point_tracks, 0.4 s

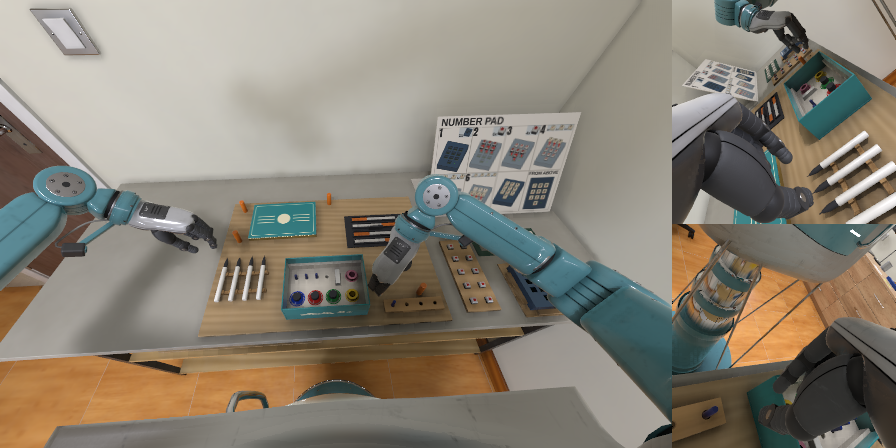R 107 134 508, 0 62 78, -73 54 -43, 7, tips 15 31 125, 16 62 125, 7 43 74. L -298 50 521, 20 59 78, -97 22 8, 17, tips 15 -25 125, 15 -70 125, 6 -43 74. Base. Camera 1391, 0 -62 -78
0: (395.3, 256.5, 0.414)
1: (388.1, 280.6, 0.514)
2: (380.2, 288.7, 0.503)
3: (0.015, 0.031, 0.125)
4: (0.016, 0.062, 0.125)
5: (0.007, 0.043, 0.074)
10: (159.0, 211.6, 0.427)
11: (193.7, 247.2, 0.523)
12: (209.0, 243.6, 0.520)
13: (0.015, -0.025, 0.125)
14: (0.015, -0.070, 0.125)
15: (0.006, -0.043, 0.074)
base: (0.000, 0.000, 0.000)

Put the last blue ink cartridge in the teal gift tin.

0: (413.1, 263.1, 0.411)
1: (402.6, 286.4, 0.510)
2: (395.1, 294.6, 0.499)
3: (0.015, 0.031, 0.124)
4: (0.015, 0.063, 0.125)
10: (159.0, 211.6, 0.427)
11: (193.6, 247.2, 0.523)
12: (209.0, 243.7, 0.520)
13: (0.015, -0.025, 0.124)
14: (0.015, -0.069, 0.125)
